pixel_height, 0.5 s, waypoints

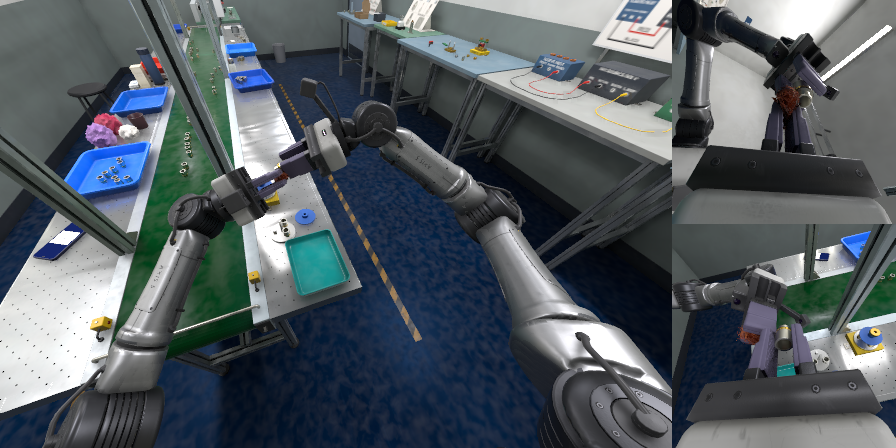R -91 261 371, -91 37 -18, -22 -6 97, 21. L -111 269 334, 91 -33 26, -42 -81 41, 8. Base. Head -38 50. Camera 592, 0 77 64, 100 0 0

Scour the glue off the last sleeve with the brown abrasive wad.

R289167323626446524479 L271167339446522487493 B500500500 E500500
